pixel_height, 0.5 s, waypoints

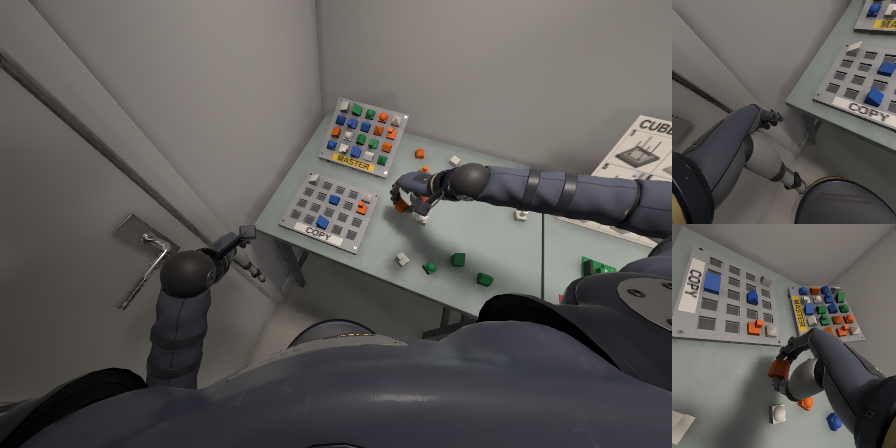R 188 569 374, 0 100 0, -59 0 81, 23, tips 15 28 124, 24 66 125, 6 67 125, -10 43 56, -22 41 51. L -204 561 209, 33 95 1, 52 -17 -84, 96, tips 15 12 123, 21 -106 124, 4 -106 125, -13 -107 122, -28 -104 102. Base. Camera 653, 0 88 48, 100 0 0

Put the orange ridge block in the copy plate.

R360210077500438500485t501515496i499492498m500493498r500500500l501499501 L252258093 B500500500
